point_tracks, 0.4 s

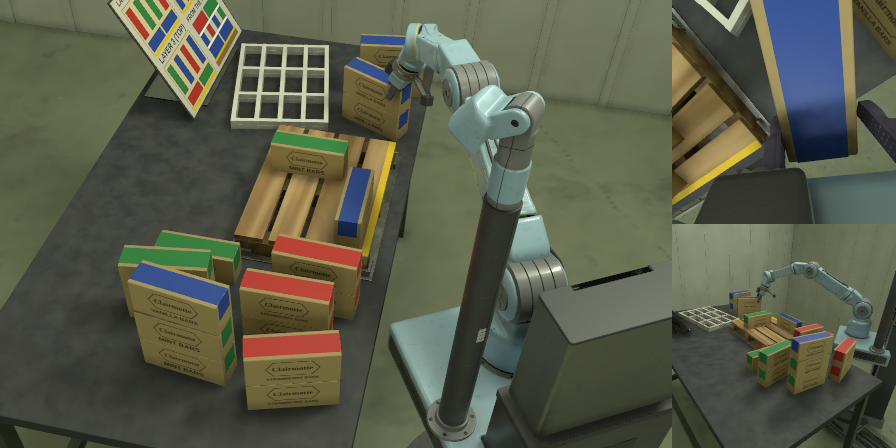R 139 -324 2035, -31 49 81, 61 -55 57, 72. Base. Camera 2072, 3 -70 -71
0: (409.0, 62.1, 1.937)
1: (379.8, 102.0, 2.008)
2: (400.7, 85.0, 2.061)
base: (0.000, 0.000, 0.000)

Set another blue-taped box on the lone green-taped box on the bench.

0: (409.1, 62.2, 1.937)
1: (384.6, 98.3, 2.020)
2: (396.4, 88.7, 2.050)
